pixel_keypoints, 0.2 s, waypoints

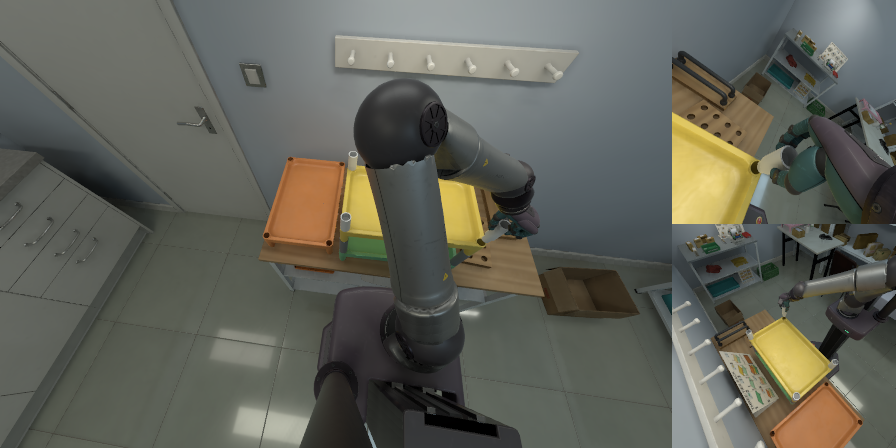R 468 12 640, 0 49 87, 99 14 -8, 25, tips 16 25 124, 24 65 125, 6 65 125, -10 43 56, -21 40 52. Base. Camera 958, 0 -48 -88

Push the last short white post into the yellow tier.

R691474527655507522665509524t502518495i499492498m500492497r501499500l500501500 B499500500
